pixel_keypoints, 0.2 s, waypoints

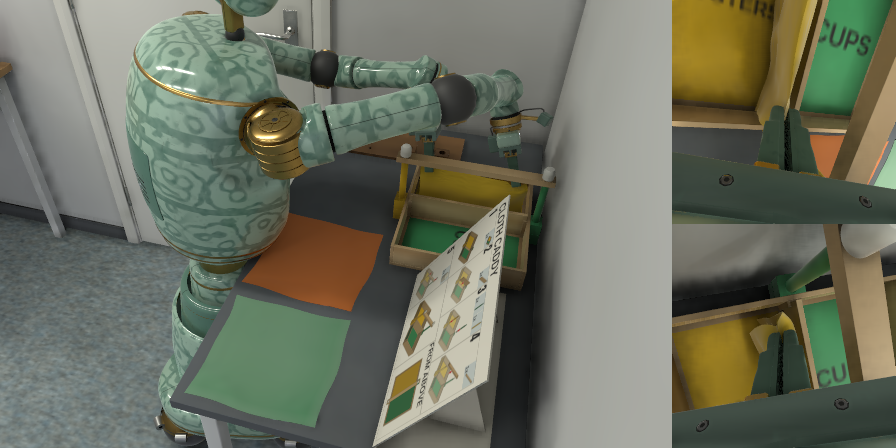R 412 -99 1385, 23 93 28, -26 33 -90, 2. L 220 -136 1425, 7 94 34, -26 34 -90, 3. Base. Camera 971, 0 -75 -66

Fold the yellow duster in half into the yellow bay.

R665377546674441557673449555 L591355546592427555593420557 B500500500
